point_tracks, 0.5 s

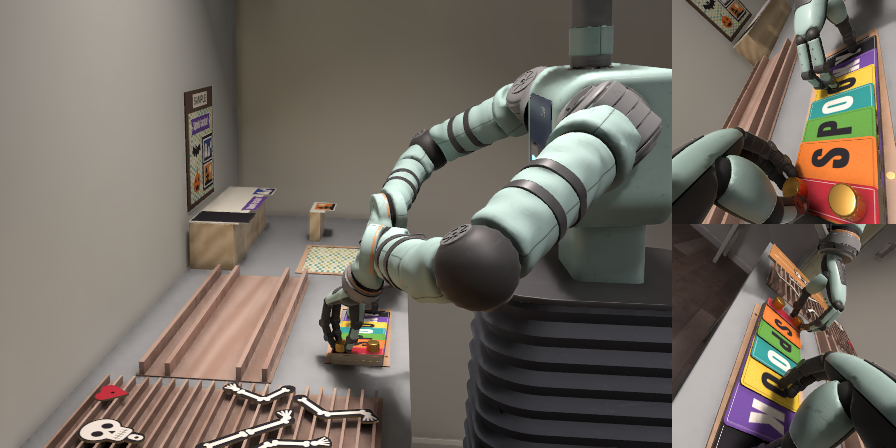R 55 166 1343, -6 98 19, -47 14 -87, 60, tips 13 3 104, 20 75 105, 5 75 105. L 10 190 1174, -3 97 24, 67 20 -72, 15, tips 13 -26 104, 20 -54 105, 5 -53 105. Base. Camera 505, 2 -97 -25
0: (369.3, 249.6, 1.320)
1: (374.1, 307.9, 1.377)
2: (355.2, 318.5, 1.308)
3: (0.013, 0.003, 0.104)
4: (0.020, 0.075, 0.105)
5: (0.005, 0.075, 0.105)
10: (343.7, 270.2, 1.145)
11: (348.6, 344.8, 1.161)
12: (333.8, 337.9, 1.187)
13: (0.013, -0.026, 0.104)
14: (0.020, -0.054, 0.105)
15: (0.005, -0.053, 0.105)
base: (0.000, 0.000, 0.000)

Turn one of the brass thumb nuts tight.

0: (368.7, 254.2, 1.322)
1: (373.8, 312.0, 1.379)
2: (355.4, 322.9, 1.313)
3: (0.014, 0.006, 0.105)
4: (0.019, 0.075, 0.105)
5: (0.005, 0.078, 0.107)
10: (342.7, 269.9, 1.145)
11: (341.8, 343.4, 1.166)
12: (339.4, 338.4, 1.185)
13: (0.014, -0.030, 0.104)
14: (0.020, -0.053, 0.104)
15: (0.005, -0.052, 0.105)
